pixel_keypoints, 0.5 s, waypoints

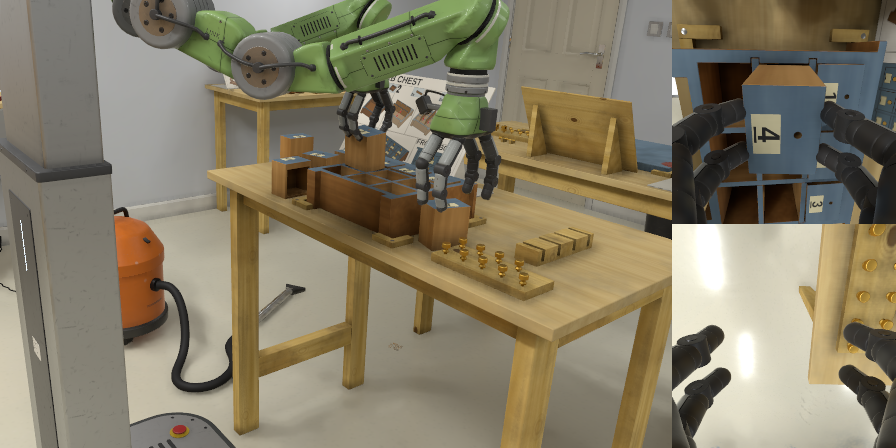R 180 -46 965, -4 94 33, 76 -18 63, 87, tips 19 -51 147, 18 51 146, -18 52 147, -18 -52 147. L 67 -209 1426, -1 91 43, 79 -25 56, 49, tips 18 32 146, 18 -33 146, -18 -33 146, -18 32 146. Base. Camera 435, 4 -95 -32

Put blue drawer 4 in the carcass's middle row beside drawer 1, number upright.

R626335501595461502638445499t500500500i500500500m500500500r500500500 L532284517538362506520366511t500473490i500539484m500539484r500462485 B500500500
